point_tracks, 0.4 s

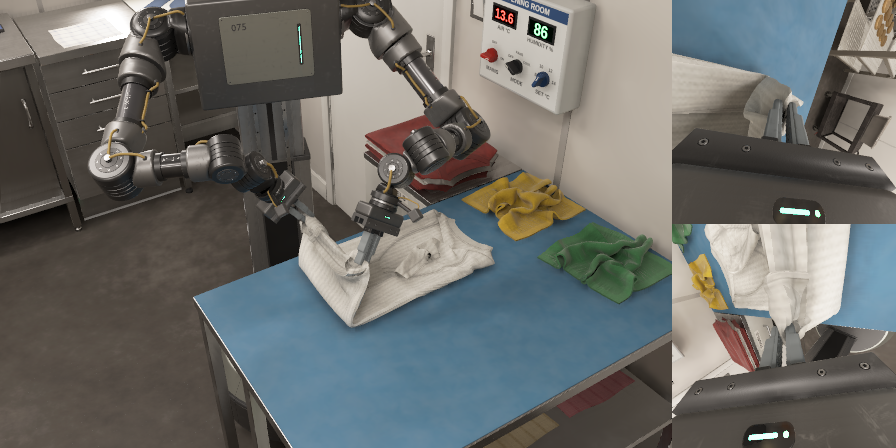R -71 -20 1721, 58 46 67, -64 77 3, 7. L 58 79 1576, -35 93 5, -69 -23 -69, 7. Base. Camera 1959, -4 -81 -58
0: (273.5, 190.5, 1.641)
1: (309.2, 210.5, 1.721)
2: (302.0, 219.2, 1.721)
10: (381.1, 207.7, 1.570)
11: (357.4, 257.6, 1.567)
12: (365.7, 259.9, 1.585)
base: (0.000, 0.000, 0.000)

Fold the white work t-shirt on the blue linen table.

0: (260.1, 191.7, 1.640)
1: (297.7, 213.0, 1.715)
2: (290.3, 221.4, 1.717)
10: (364.4, 213.6, 1.554)
11: (338.0, 262.7, 1.555)
12: (347.1, 265.5, 1.573)
base: (0.000, 0.000, 0.075)
